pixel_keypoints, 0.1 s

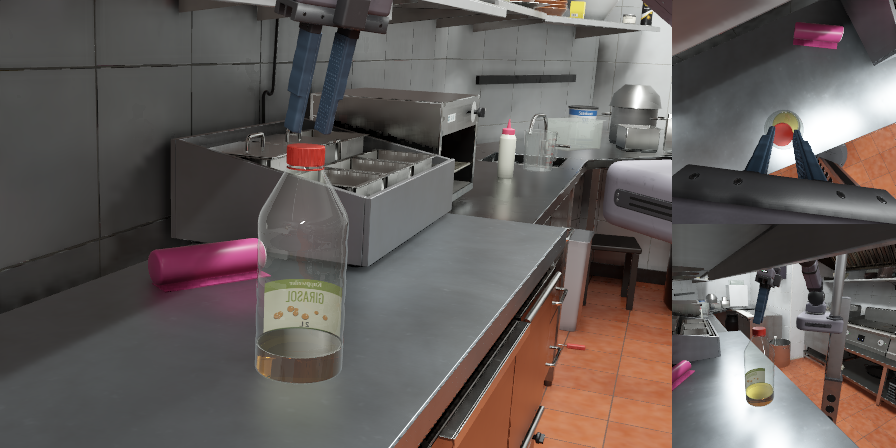R -32 -123 989, -22 91 34, 81 -2 58, 32. Camera 414, 4 -97 -22

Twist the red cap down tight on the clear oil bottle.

R517189499461327490508341503
